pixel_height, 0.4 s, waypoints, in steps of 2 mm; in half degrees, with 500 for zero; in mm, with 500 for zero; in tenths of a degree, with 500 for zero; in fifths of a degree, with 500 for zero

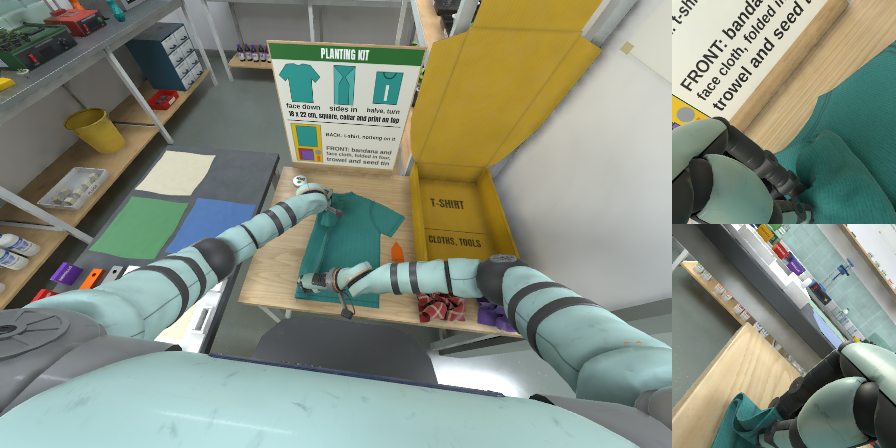R -91 676 212, -34 94 7, -92 -34 19, 0, tips 11 32 106, 18 42 105, 4 42 106. L -32 656 502, 2 100 7, -21 7 -98, 0, tips 13 -30 105, 18 -42 105, 3 -40 104. Base. Head 7 55. Camera 1489, 0 84 55, 100 0 0

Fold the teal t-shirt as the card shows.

R305288407t502515495i499492496m500494497 L326205417t505464480i498523487m502510494 B500500500
